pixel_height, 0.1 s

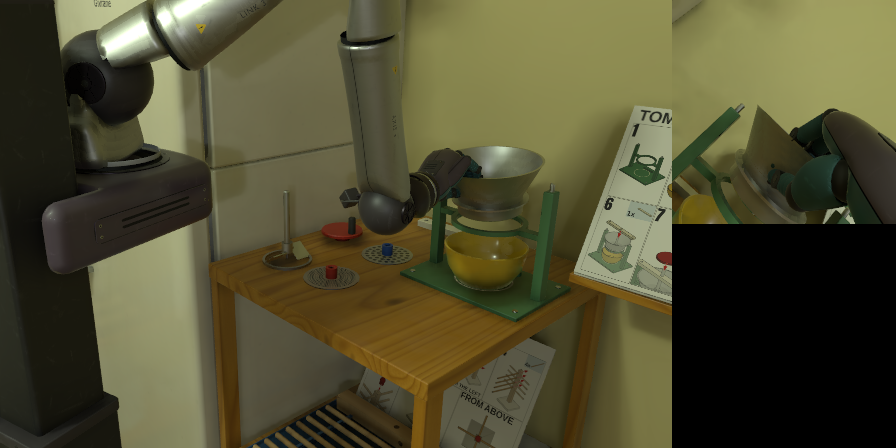R 210 297 1019, 58 57 58, 25 -80 54, 0, tips 20 44 123, 23 58 125, 3 49 125, -12 48 121, -24 53 108. Base. Camera 483, 0 33 94, 100 -1 0

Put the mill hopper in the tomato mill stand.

R457190185501499500501t492535478i497477489m502488492r501496498l500499500 B500500500
